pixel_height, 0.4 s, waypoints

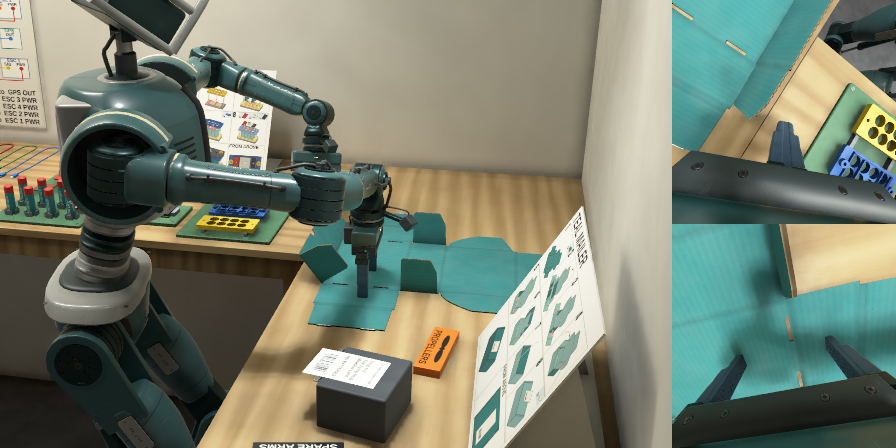R 61 764 1557, 0 100 0, -18 0 -98, 110. L -52 727 1868, -5 94 -33, -98 -11 -14, 0. Base. Camera 779, 0 38 92, 100 0 0

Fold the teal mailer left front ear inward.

R367284000501500500501 L332205051500500501500 B499500500
